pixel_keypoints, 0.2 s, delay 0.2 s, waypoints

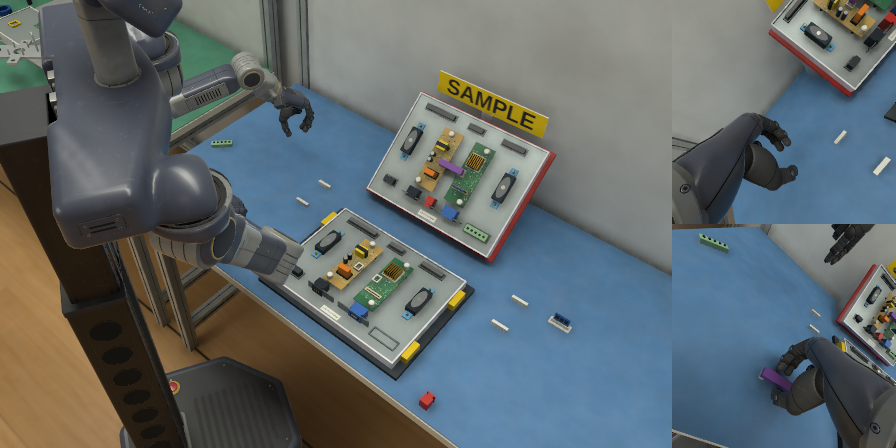R -273 7 1570, 0 68 73, 69 -53 50, 28, tips 15 25 124, 24 68 125, 6 69 125, -10 41 66, -21 39 59. L -105 -250 1640, -1 69 73, -85 38 -37, 30, tips 15 -25 125, 23 -69 125, 7 -69 126, -10 -40 66, -21 -39 59. Base. Camera 1978, 1 -68 -73

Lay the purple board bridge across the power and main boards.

R385452500386509502397496498t500506500i500495500m500493500r500500500l501500500 L458300500450363499469352501t500500500i500500500m500500500r500500500l500500500 B500500500
